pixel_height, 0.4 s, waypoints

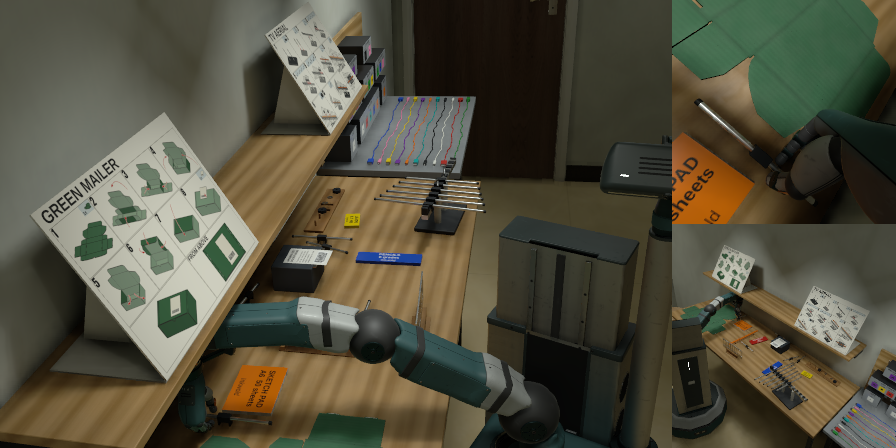R -318 1003 1163, 14 80 59, -18 60 -78, 4, tips 15 33 124, 16 60 125, 7 43 74. Base. Camera 1025, -3 45 89, 100 7 0

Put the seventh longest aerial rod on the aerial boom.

R210415022500500500496t500506500i500494500m500500500 B500500500
